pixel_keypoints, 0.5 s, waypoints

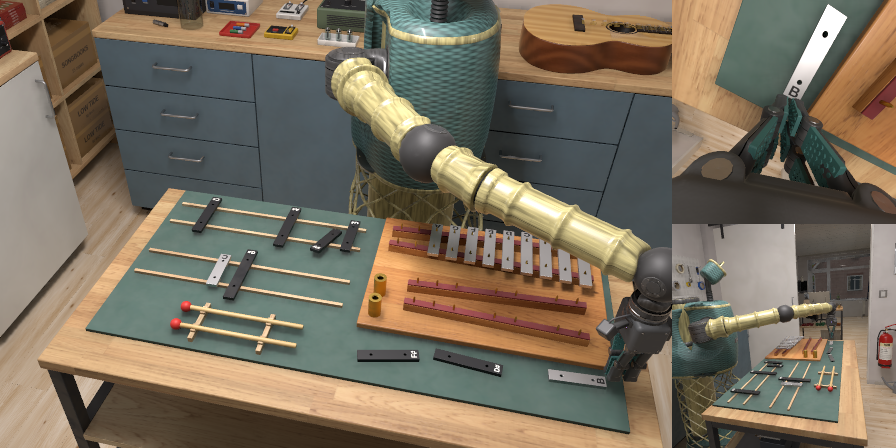R 515 263 1173, -2 79 61, 1 -61 79, 4. Base. Camera 977, 1 -79 -61

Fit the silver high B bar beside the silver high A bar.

R768616486751714467746662506 B500500500
